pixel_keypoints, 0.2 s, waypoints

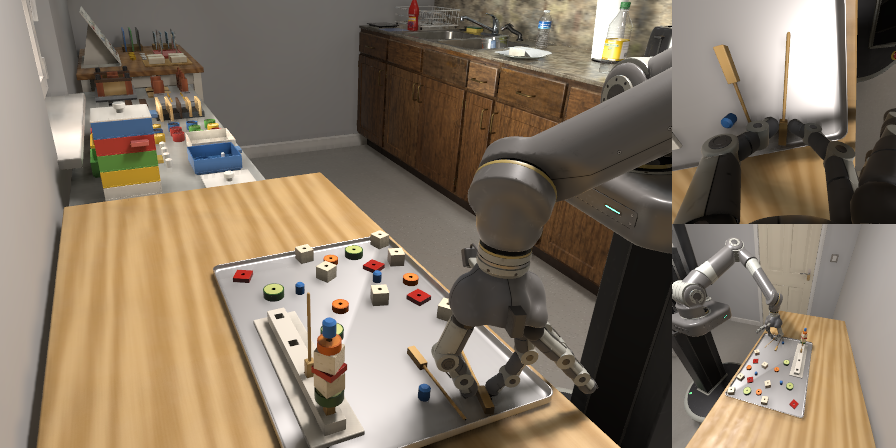R 193 207 706, -1 90 44, 100 -4 9, 11, tips 0 -19 175, 30 125 157, 0 15 178, -30 125 157. Base. Camera 519, 1 -90 -44

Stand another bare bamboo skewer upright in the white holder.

R657622502638735503652734501t500503500i500499501m500495500r500499501 B500500500
